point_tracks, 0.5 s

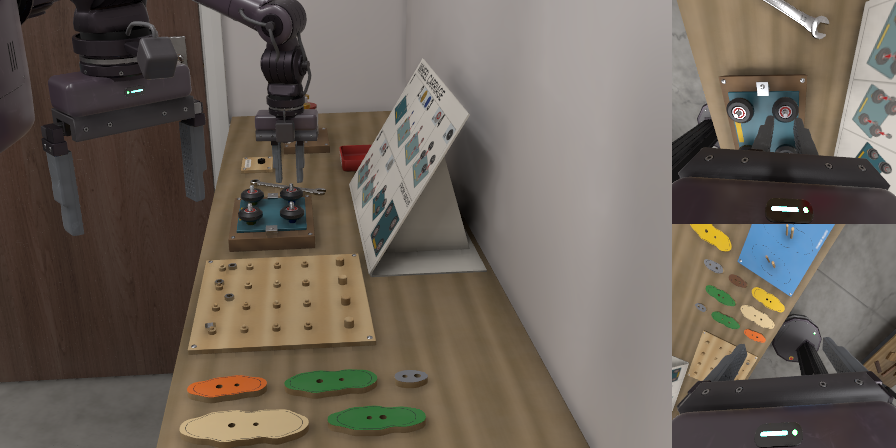R -181 -20 712, 2 92 39, -77 26 -59, 110. L -87 -91 1463, 2 92 39, 100 0 -5, 28. Base. Camera 571, -2 -92 -39
0: (119.0, 69.8, 0.665)
1: (197.7, 184.5, 0.750)
2: (66.5, 220.1, 0.674)
10: (285.5, 111.7, 1.416)
11: (301.2, 174.3, 1.462)
12: (275.8, 174.4, 1.464)
base: (0.000, 0.000, 0.000)

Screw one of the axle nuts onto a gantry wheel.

0: (118.6, 70.0, 0.665)
1: (197.6, 184.7, 0.750)
2: (66.3, 220.5, 0.674)
10: (266.3, 121.9, 1.311)
11: (282.4, 188.0, 1.362)
12: (258.1, 190.2, 1.354)
